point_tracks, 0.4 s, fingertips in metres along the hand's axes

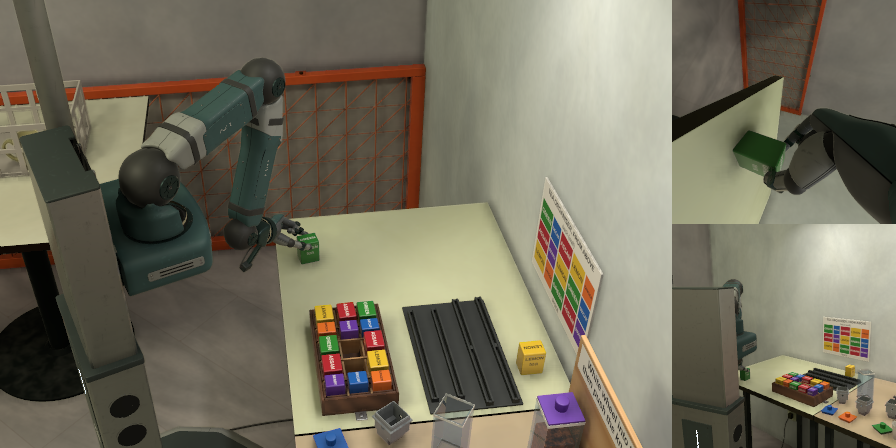R -78 39 2095, 82 35 46, -19 -59 78, 22, tips 15 19 124, 15 70 125, 7 44 68. Base. Camera 1356, -2 -80 -60
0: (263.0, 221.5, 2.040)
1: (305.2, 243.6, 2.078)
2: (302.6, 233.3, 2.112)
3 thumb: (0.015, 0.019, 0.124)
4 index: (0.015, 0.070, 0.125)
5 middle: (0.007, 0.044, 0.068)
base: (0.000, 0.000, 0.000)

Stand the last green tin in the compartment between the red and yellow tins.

0: (270.2, 211.3, 2.038)
1: (304.7, 241.4, 2.085)
2: (304.3, 234.6, 2.107)
3 thumb: (0.015, 0.026, 0.123)
4 index: (0.015, 0.064, 0.124)
5 middle: (0.007, 0.044, 0.067)
